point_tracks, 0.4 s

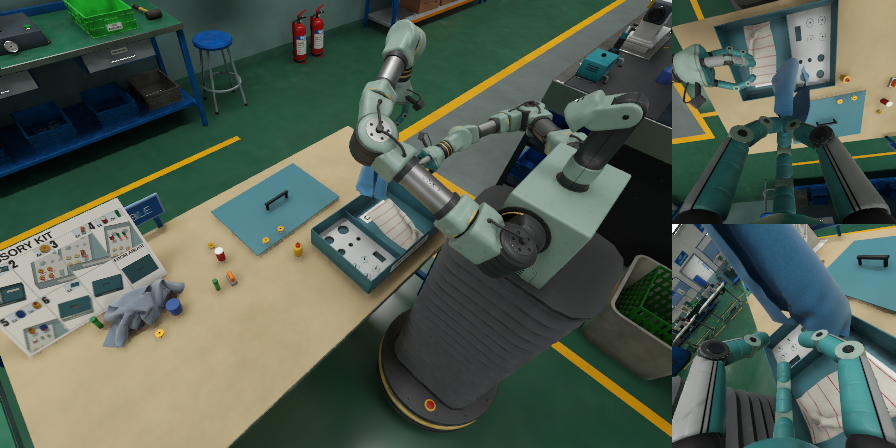R 242 -162 1184, -81 58 -10, 2 20 98, 39, tips 0 -27 146, 24 14 147, -24 14 147. L 155 -287 1007, -5 63 77, -44 68 -59, 0, tips 0 4 148, 4 -6 147, -10 -5 148. Base. Camera 1062, 5 -64 -77
0: (432.4, 156.3, 1.196)
1: (406.9, 173.1, 1.155)
2: (403.7, 178.8, 1.212)
3: (0.000, -0.027, 0.146)
4: (0.024, 0.014, 0.147)
5: (-0.024, 0.014, 0.147)
10: (395.6, 86.4, 0.915)
11: (386.7, 126.7, 1.001)
12: (389.1, 123.2, 1.013)
13: (0.000, 0.004, 0.148)
14: (0.004, -0.006, 0.147)
15: (-0.010, -0.005, 0.148)
base: (0.000, 0.000, 0.000)

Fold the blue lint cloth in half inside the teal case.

0: (420.7, 152.6, 1.210)
1: (402.3, 173.1, 1.155)
2: (396.8, 178.6, 1.212)
3: (0.000, -0.028, 0.146)
5: (-0.024, 0.013, 0.147)
10: (395.9, 86.4, 0.914)
11: (386.6, 127.1, 1.000)
12: (389.6, 122.8, 1.014)
13: (0.000, -0.011, 0.140)
14: (-0.009, 0.005, 0.137)
15: (0.008, 0.005, 0.137)
